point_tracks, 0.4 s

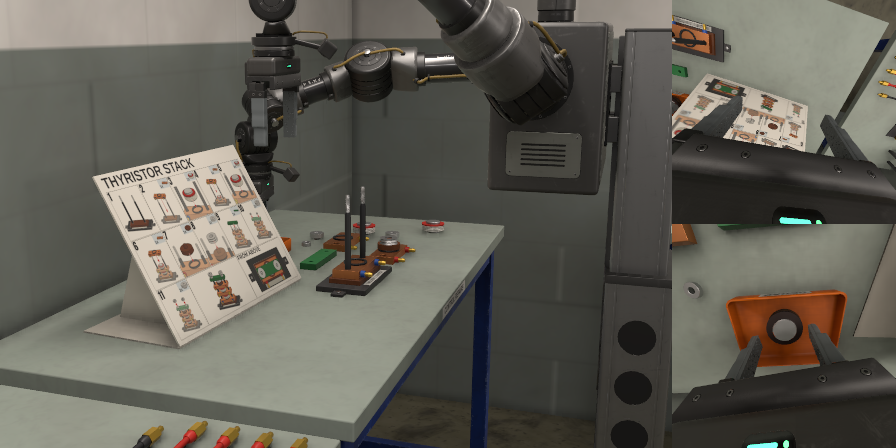R -171 17 1890, 0 97 22, -18 22 -96, 66. L -95 -143 1367, 1 98 22, -32 21 -92, 110. Base. Camera 487, 0 -98 -22
0: (256.1, 176.6, 1.863)
1: (262.4, 226.2, 1.931)
2: (251.9, 235.1, 1.849)
10: (273.4, 56.1, 1.341)
11: (258.6, 137.8, 1.307)
12: (290.0, 128.6, 1.427)
base: (0.000, 0.000, 0.000)

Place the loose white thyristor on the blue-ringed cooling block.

0: (284.1, 155.4, 1.889)
1: (287.8, 205.1, 1.957)
2: (282.6, 212.9, 1.874)
10: (273.7, 55.9, 1.341)
11: (258.8, 137.6, 1.307)
12: (290.3, 128.4, 1.427)
